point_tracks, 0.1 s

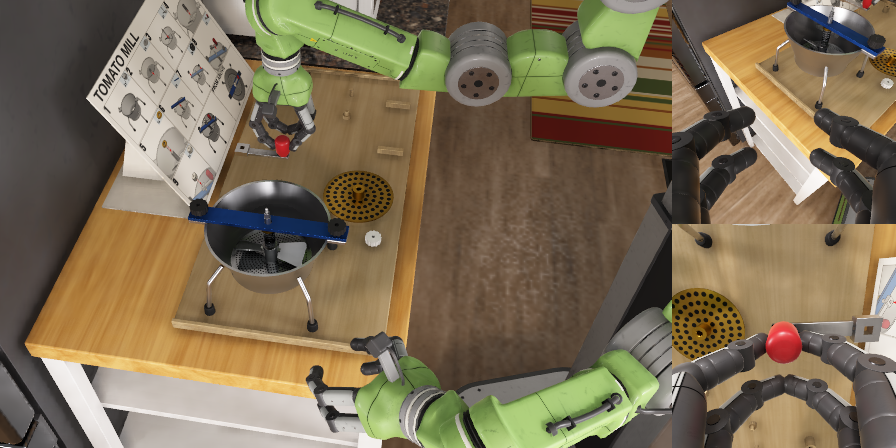R -86 -150 1246, -1 65 76, -98 -14 10, 18, tips 18 -17 146, 18 17 146, -18 5 142, -18 -5 141. L 11 178 878, -51 -11 85, 78 -47 41, 44, tips 18 30 146, 18 -30 146, -18 -30 146, -18 30 146. Base. Camera 1003, 0 -65 -76
0: (281.3, 79.0, 1.155)
1: (295.1, 136.7, 1.244)
2: (273.5, 133.9, 1.248)
3: (0.018, -0.017, 0.146)
4: (0.018, 0.017, 0.146)
5: (-0.018, 0.005, 0.142)
6: (-0.018, -0.005, 0.141)
10: (403.0, 402.4, 0.776)
11: (364.3, 356.2, 0.891)
12: (322.7, 385.8, 0.865)
13: (0.018, 0.030, 0.146)
14: (0.018, -0.030, 0.146)
15: (-0.018, -0.030, 0.146)
16: (-0.018, 0.030, 0.146)
base: (0.000, 0.000, 0.000)

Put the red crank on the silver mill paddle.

0: (287.2, 69.5, 1.104)
1: (297.5, 130.0, 1.194)
2: (283.8, 128.3, 1.196)
3: (0.018, 0.009, 0.133)
4: (0.018, -0.020, 0.126)
5: (-0.018, -0.017, 0.129)
6: (-0.018, 0.017, 0.129)
10: (402.7, 402.4, 0.776)
11: (364.1, 356.2, 0.891)
12: (322.4, 385.9, 0.865)
13: (0.018, 0.031, 0.146)
14: (0.018, -0.030, 0.147)
15: (-0.018, -0.030, 0.147)
16: (-0.018, 0.030, 0.147)
